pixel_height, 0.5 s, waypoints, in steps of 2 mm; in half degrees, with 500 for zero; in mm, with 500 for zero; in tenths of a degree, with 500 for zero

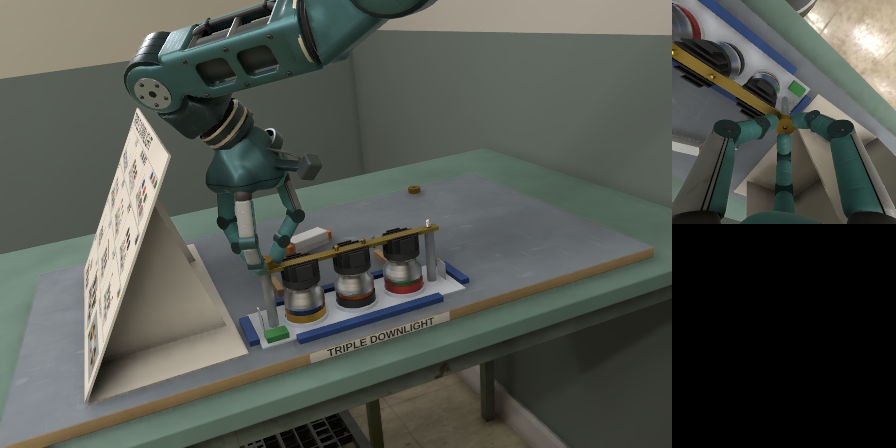R -123 284 655, -1 100 0, -89 0 -45, 17, tips 0 -16 152, 17 10 152, -13 8 151. Base. Camera 1219, -4 36 93, 99 11 0

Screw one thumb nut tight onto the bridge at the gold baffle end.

R260255468500503500485t500501500i499500500m501500500 B500500500
